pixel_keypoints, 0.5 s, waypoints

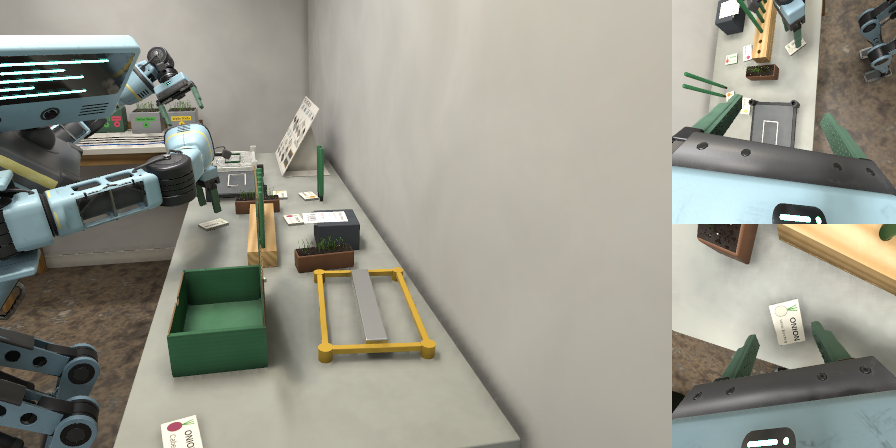R -367 -56 1429, 12 88 46, 68 26 -68, 74. L -494 -360 1603, 43 89 -17, -88 45 12, 110. Base. Camera 1307, 0 -93 -36

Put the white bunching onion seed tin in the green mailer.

R366440510369488510385502511 L335288500 B500500500
